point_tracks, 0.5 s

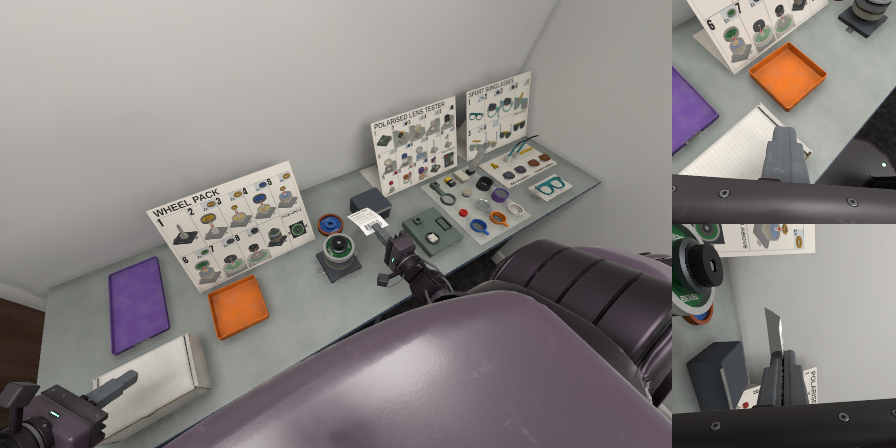R 116 14 720, -49 -65 58, -5 -65 -76, 0. L -390 291 471, 23 -7 97, 94 28 -20, 0. Base. Head -30 54. Camera 1648, 0 -59 -81
0: (402.9, 258.3, 0.650)
1: (375.3, 229.9, 0.727)
2: (375.9, 225.5, 0.712)
10: (39.2, 435.8, 0.355)
11: (131.1, 380.7, 0.469)
12: (122.8, 376.4, 0.473)
base: (0.000, 0.000, 0.000)
head: (-0.526, 0.941)

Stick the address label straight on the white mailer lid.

0: (398.8, 285.0, 0.566)
1: (367.9, 249.7, 0.642)
2: (368.3, 245.1, 0.627)
10: (38.9, 436.1, 0.355)
11: (130.9, 380.9, 0.469)
12: (122.6, 376.5, 0.473)
